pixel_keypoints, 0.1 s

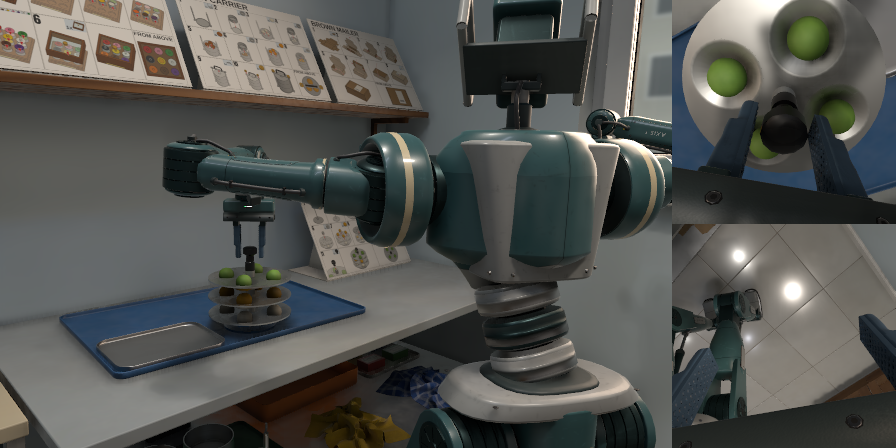R 600 -22 1200, -2 99 15, 97 -2 26, 110. L -195 64 1174, -2 99 15, -100 -1 -5, 40. Base. Camera 419, 2 -99 -15

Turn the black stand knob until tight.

R761407500 L413461499400539497427539503 B500500500
